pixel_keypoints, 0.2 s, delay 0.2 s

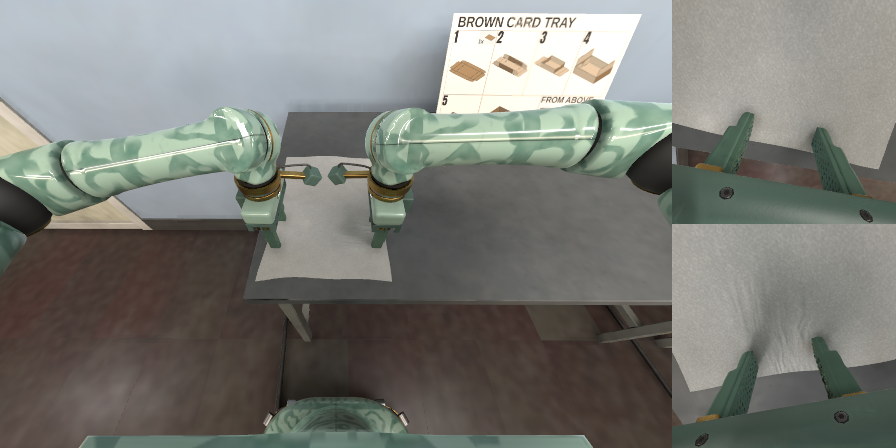R 83 12 467, -1 58 81, 2 -81 58, 54. L -122 11 468, 0 58 81, -3 81 -58, 58. Base. Head 0 54. Camera 400, 0 -58 -81

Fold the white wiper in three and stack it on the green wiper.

R550449510540530512537490504 L427447509439529511445487503 B500500500
